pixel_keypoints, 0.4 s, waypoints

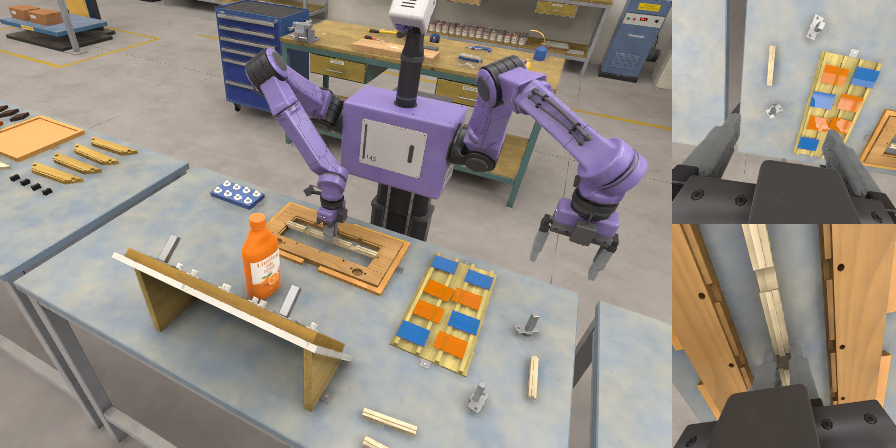R -18 39 1308, -4 79 61, -46 53 -71, 16. L 437 73 809, -4 79 61, -89 -31 34, 94. Base. Camera 865, 4 -79 -61

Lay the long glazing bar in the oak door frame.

R497468511494517498491521506 L750480500 B500500500
